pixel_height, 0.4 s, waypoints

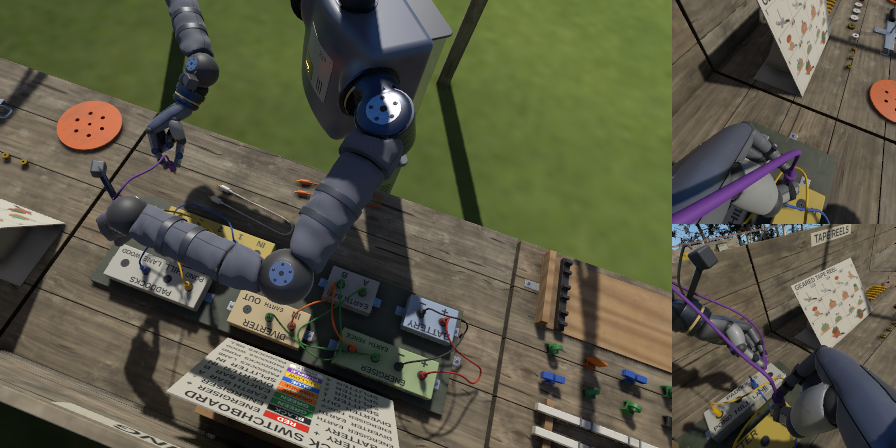R -313 821 533, 15 68 -72, -98 -1 -21, 2, tips 15 36 124, 16 61 126, 7 45 62, -10 43 56, -22 42 51. L -393 868 423, 11 78 62, 87 -38 33, 3, tips 16 -34 124, 16 -58 125, 6 -45 62, -11 -43 56, -22 -42 51. Base. Camera 1081, 8 90 43, 100 -9 0

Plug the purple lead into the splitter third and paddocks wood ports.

R182200178497518500498t502518493i503481493m500500500r500500500l500500500 L114239179505511526497t502479492i504521491m500500500r500500500l500500500 B500500500
